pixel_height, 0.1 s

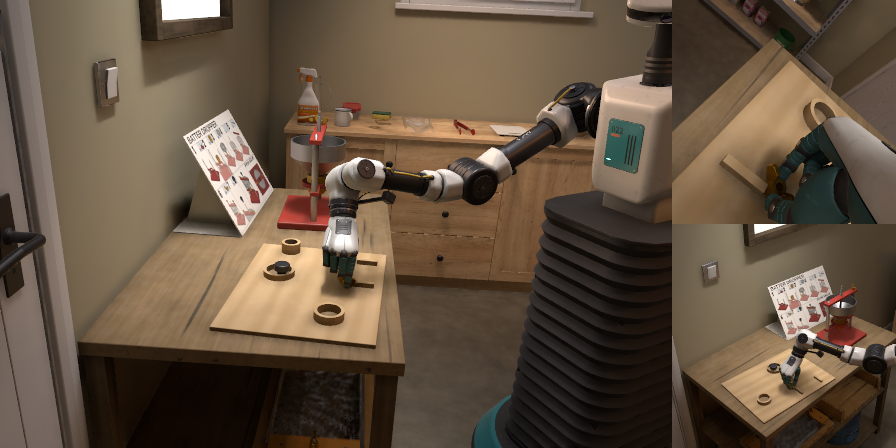R 50 568 1140, 0 100 0, -2 0 -100, 6, tips 16 32 123, 16 61 125, 6 43 68, -10 40 60, -21 40 54. Base. Camera 595, 2 36 93, 100 -5 0

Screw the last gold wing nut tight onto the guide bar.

R346272044500500500494t500508498i501493498m500500498r500500498l500500499 B500500500
